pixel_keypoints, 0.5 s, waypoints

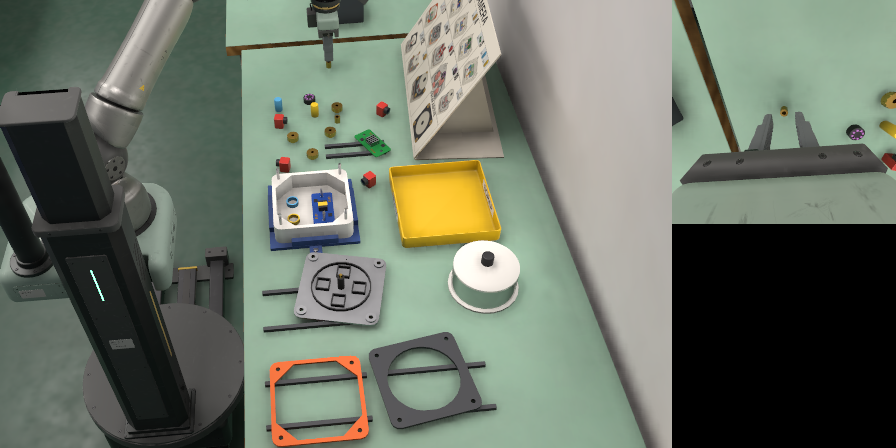R -19 -415 1826, 3 67 74, 9 73 -67, 32. Base. Camera 1912, -3 -68 -74

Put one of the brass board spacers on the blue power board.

R490193513490248512493266512
